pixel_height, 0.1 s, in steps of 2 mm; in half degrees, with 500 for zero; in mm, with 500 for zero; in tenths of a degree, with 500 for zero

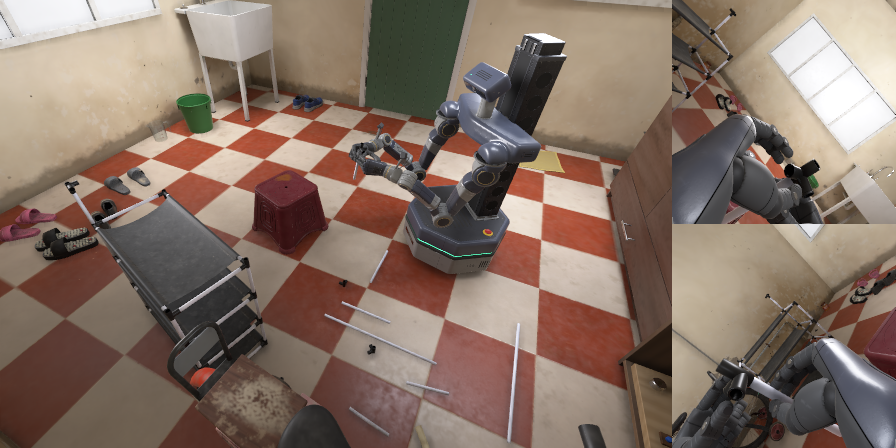R 113 808 1356, -12 5 -99, -99 -7 12, 7, tips 16 34 124, 24 55 125, 7 56 125, -10 43 56, -22 42 51. L 133 760 1320, -37 -8 93, 92 10 38, 32, tips 15 -23 124, 24 -70 125, 7 -70 125, -10 -40 66, -21 -39 59. Base. Camera 1392, 1 67 74, 100 -1 0

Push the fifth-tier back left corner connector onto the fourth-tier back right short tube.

R357157292500500500493t504520493i497487494m499493497r500500500l501499500 L362151316500500500501t500500500i500500500m500500500r500500500l500500500 B500500500
